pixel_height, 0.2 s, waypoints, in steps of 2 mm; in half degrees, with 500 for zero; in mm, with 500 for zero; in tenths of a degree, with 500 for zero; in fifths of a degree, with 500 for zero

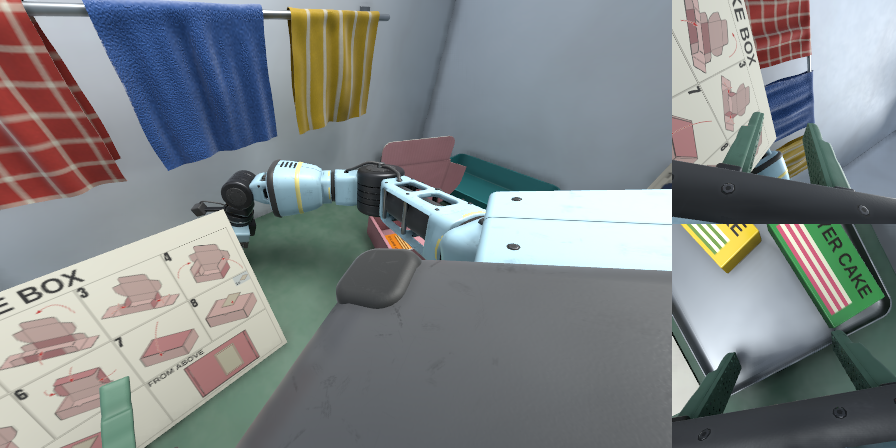R -287 474 419, -35 93 -10, -39 -5 92, 91. L -230 290 61, -36 -47 80, 60 -78 -19, 41. Base. Head -57 41. Camera 1284, 0 66 75, 100 0 0

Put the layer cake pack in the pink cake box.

R216250406501483503500 L116393497499501500500 B500500500 E504501
